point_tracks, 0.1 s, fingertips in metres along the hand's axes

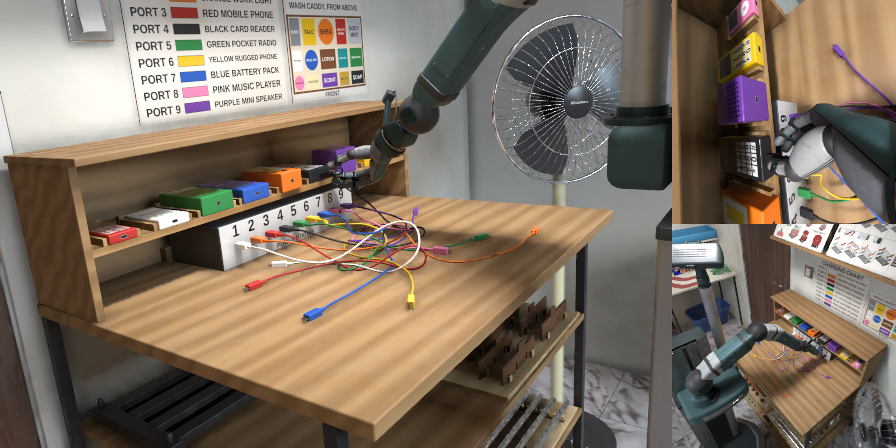R -1 -110 1258, -94 16 30, 33 64 69, 20, tips 15 29 124, 24 64 125, 6 64 125. Base. Camera 1117, -8 -96 -25
0: (389.6, 159.7, 1.221)
1: (331.4, 163.9, 1.244)
2: (337.8, 177.3, 1.272)
3 thumb: (0.015, 0.029, 0.124)
4 index: (0.024, 0.064, 0.125)
5 middle: (0.006, 0.064, 0.125)
base: (0.000, 0.000, 0.000)

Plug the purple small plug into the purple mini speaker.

0: (399.5, 155.6, 1.213)
1: (340.9, 159.9, 1.237)
2: (347.2, 173.3, 1.264)
5 middle: (0.007, 0.064, 0.125)
